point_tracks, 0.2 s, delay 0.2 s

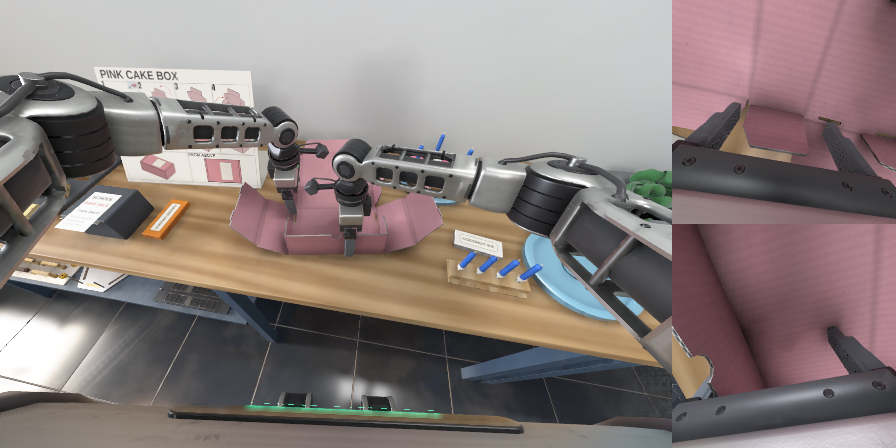R 30 24 568, 0 66 75, -1 -75 66, 102. L -114 -84 626, -1 50 87, 1 87 -50, 102. Base. Head 2 52. Camera 479, 0 -62 -79
0: (349.5, 196.4, 0.479)
1: (348.3, 253.0, 0.528)
2: (346.3, 214.8, 0.609)
10: (285.4, 160.3, 0.522)
11: (291.5, 211.1, 0.595)
12: (295.1, 175.5, 0.656)
base: (0.000, 0.000, 0.000)
head: (0.033, 0.907)

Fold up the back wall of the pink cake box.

0: (349.5, 199.1, 0.492)
1: (348.6, 255.5, 0.535)
2: (346.4, 218.6, 0.620)
10: (284.9, 161.4, 0.518)
11: (291.3, 211.0, 0.595)
12: (294.6, 176.6, 0.651)
